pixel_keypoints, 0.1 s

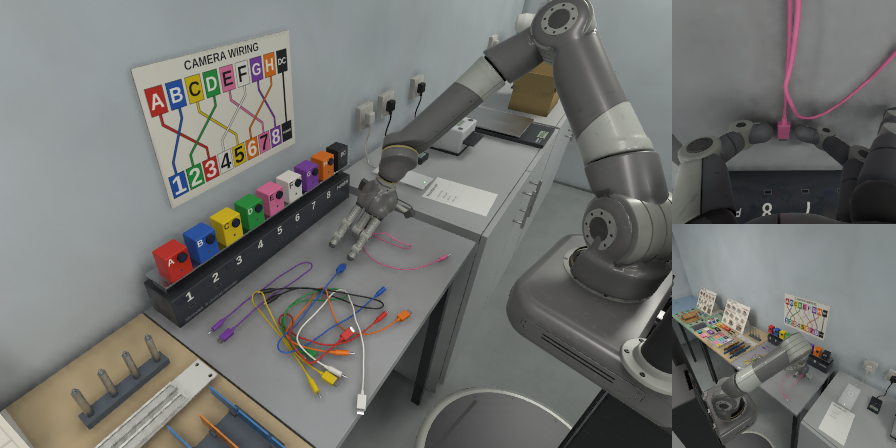R 82 21 1139, -26 70 67, -56 45 -70, 26, tips 0 -26 158, 30 125 157, 0 23 160, -30 125 157. Base. Camera 1558, 1 -80 -60

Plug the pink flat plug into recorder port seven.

R541463500530505497524514503t500505500i500500500m500496500r500500500 B500500500
